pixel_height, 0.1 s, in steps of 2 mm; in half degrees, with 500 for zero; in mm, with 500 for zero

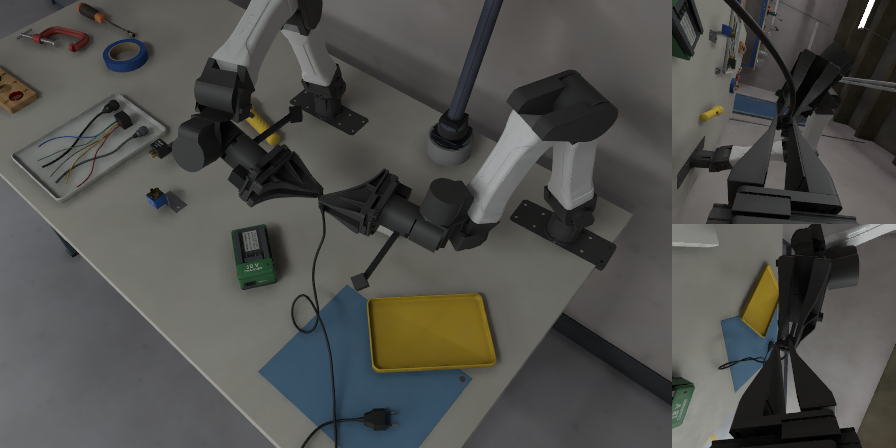R -57 712 621, 74 42 -52, 44 -89 -10, 12. L -39 721 596, -86 -15 49, 6 -98 -18, 17. Camera 1713, -2 79 61, 100 3 0

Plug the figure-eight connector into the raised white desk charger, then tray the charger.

R314188501500500500525 L325203496500500500490
